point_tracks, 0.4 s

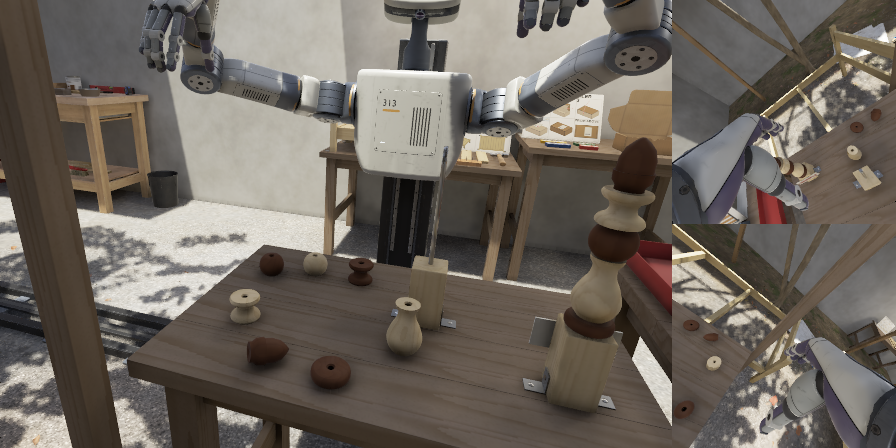R -247 -271 691, -4 94 35, -29 32 -90, 96, tips 15 -12 123, 21 106 124, 4 106 125, -13 107 122, -28 104 102. L 242 -251 512, -4 94 35, 29 -32 90, 96, tips 15 12 123, 21 -106 124, 4 -106 125, -13 -107 122, -28 -104 102. Base. Camera 1131, 4 -94 -35
0: (182.9, -17.7, 0.649)
1: (208.6, 64.1, 0.744)
2: (166.7, 62.2, 0.639)
3: (0.015, -0.012, 0.123)
4: (0.021, 0.106, 0.124)
5: (0.004, 0.106, 0.125)
6: (-0.013, 0.107, 0.122)
7: (-0.028, 0.104, 0.102)
10: (550.1, -92.9, 0.470)
11: (522.4, 27.5, 0.564)
12: (535.7, 16.6, 0.460)
13: (0.015, 0.012, 0.123)
14: (0.021, -0.106, 0.124)
15: (0.004, -0.106, 0.125)
16: (-0.013, -0.107, 0.122)
17: (-0.028, -0.104, 0.102)
base: (0.000, 0.000, 0.000)

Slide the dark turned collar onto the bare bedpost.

base: (0.000, 0.008, 0.022)
